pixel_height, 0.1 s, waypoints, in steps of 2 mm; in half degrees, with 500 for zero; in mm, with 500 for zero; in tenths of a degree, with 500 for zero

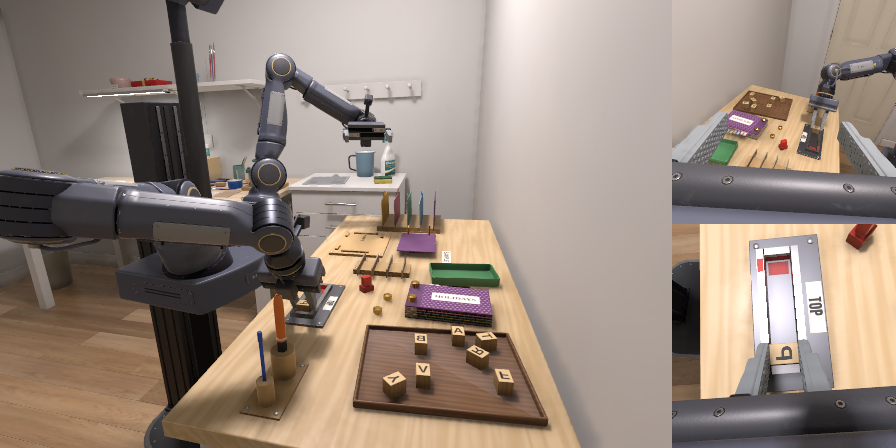R -78 359 687, 14 86 50, 97 0 -26, 27. L 89 70 1095, -1 16 -99, -100 -4 0, 110. Base. Camera 1172, -1 28 96, 100 4 0

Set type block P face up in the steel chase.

R303301407500500500511 L367137551500500500500 B500500500
